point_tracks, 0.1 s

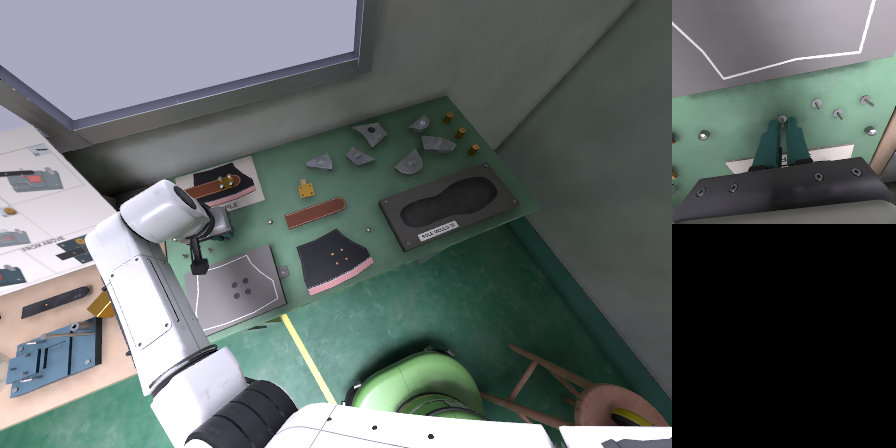R -283 24 567, -8 20 98, -93 34 -14, 13. Base. Head -22 67. Camera 552, 0 -39 -92
0: (198.7, 222.9, 0.450)
1: (229.7, 230.3, 0.570)
2: (216.6, 234.9, 0.565)
base: (0.000, 0.000, 0.000)
head: (-0.385, 1.169)

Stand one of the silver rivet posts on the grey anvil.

0: (198.8, 223.0, 0.451)
1: (227.2, 231.2, 0.569)
2: (219.3, 234.0, 0.566)
head: (-0.384, 1.168)
